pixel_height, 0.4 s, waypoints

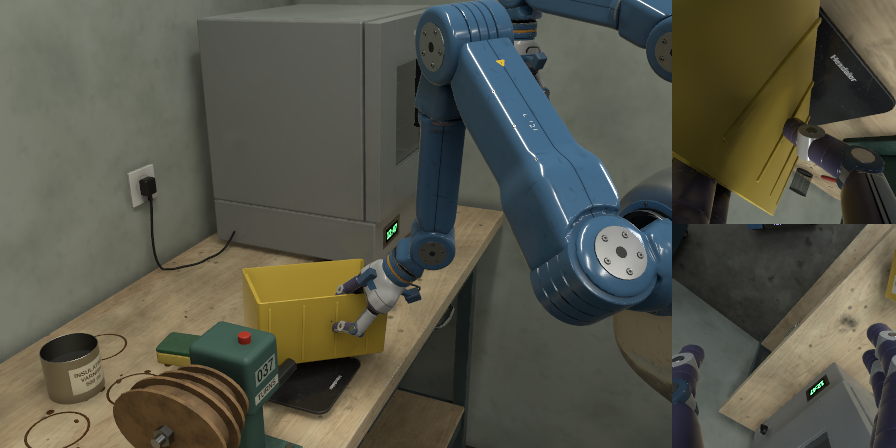R 326 286 1219, 1 100 -1, -95 0 -31, 126, tips 0 -75 146, 12 74 147, -12 74 147. L -9 580 990, -63 74 23, 14 40 -91, 0, tips 0 7 144, 12 -9 144, -12 -8 146. Camera 701, -1 37 93, 100 2 0

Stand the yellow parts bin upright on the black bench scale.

R513119415500500500500 L336324121502502500500t500473483i500504499m500530480
